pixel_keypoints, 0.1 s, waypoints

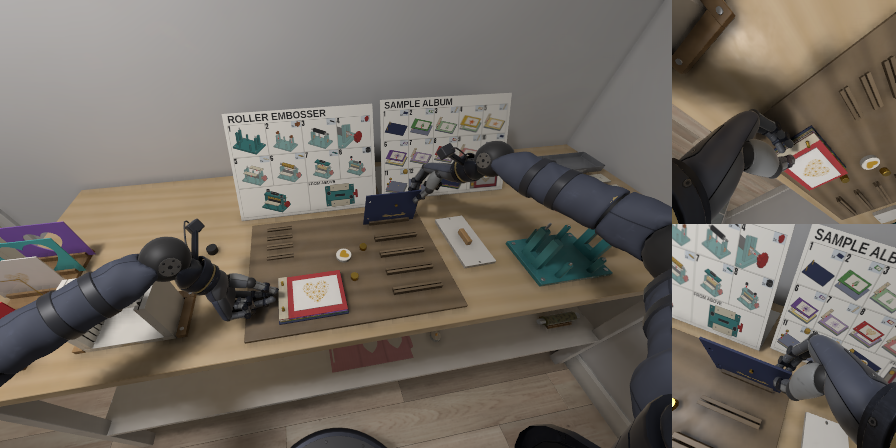R 220 -77 740, -40 69 61, -16 -70 69, 5, tips 15 37 125, 24 58 125, 6 56 126, -10 41 66, -21 40 59. L -144 152 584, 90 17 39, 39 -70 -60, 8, tips 15 -35 125, 23 -58 125, 6 -57 125, -10 -43 57, -22 -41 52. Base. Head -10 46. Camera 575, 0 -70 -72

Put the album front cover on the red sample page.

R605403500579460504577454496t500505500i500496500m500496500r500500500l500500500 L367593482430593480426606487t500503500i500497500m500497501r500501503l500501502 B500500500
